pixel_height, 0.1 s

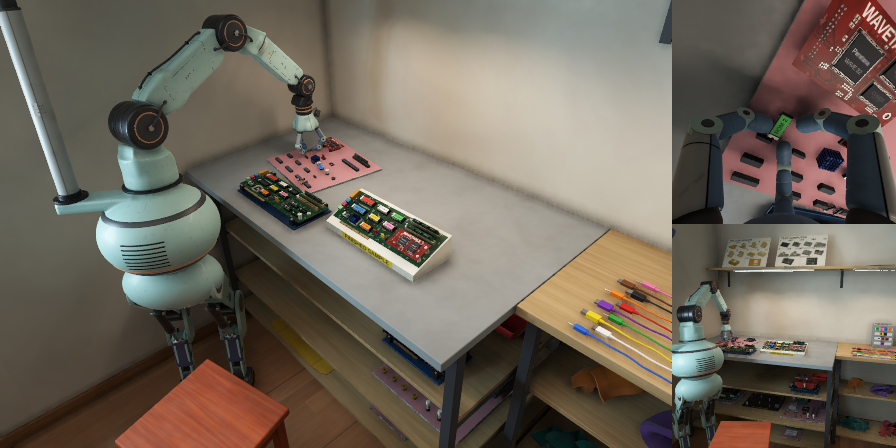R -154 791 1690, 0 100 -1, 53 0 -84, 29, tips 0 -23 132, 20 12 132, -19 11 132. Base. Camera 805, -3 55 83, 100 6 0

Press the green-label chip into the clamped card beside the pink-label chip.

R307150013500500500501t500501500i500500500m500500500 B500500500
